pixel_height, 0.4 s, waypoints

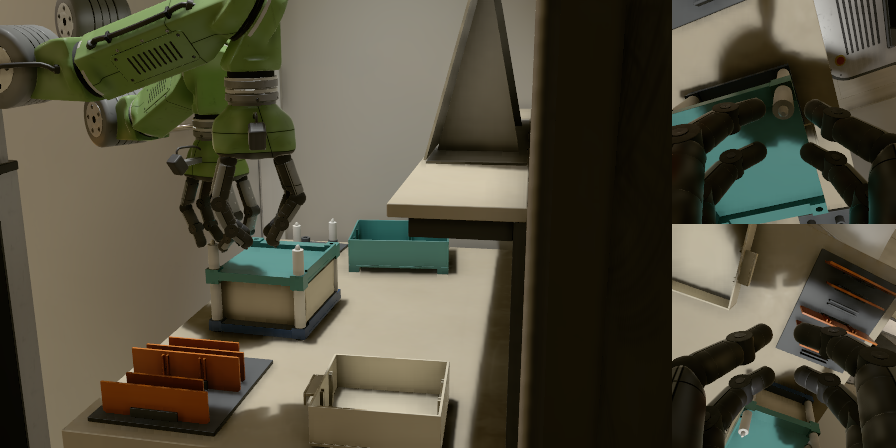R -96 234 886, 0 100 0, -98 0 -18, 14, tips 18 -15 147, 18 15 147, -18 15 146, -18 -15 147. L -177 306 1127, 0 100 1, -82 0 57, 27, tips 19 22 147, 18 -21 147, -18 -21 146, -18 21 147. Base. Camera 447, -1 25 97, 100 2 0

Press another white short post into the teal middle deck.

R257231213500500500501t500500500i500501500m500500500r500500500 L230216161500500500499i500499500m500500500r500500500 B500500500
